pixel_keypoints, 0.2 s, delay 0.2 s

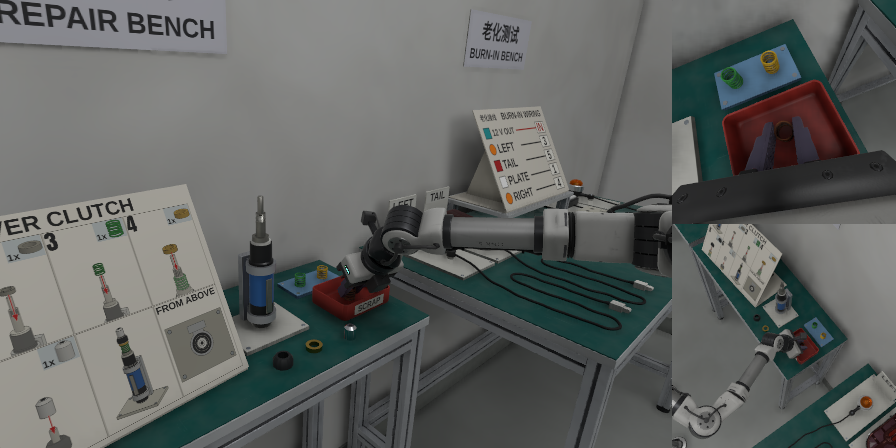R 28 130 921, -37 54 76, 84 -15 52, 23. Camera 1204, 4 -94 -33

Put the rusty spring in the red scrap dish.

R539552500501599496525590504
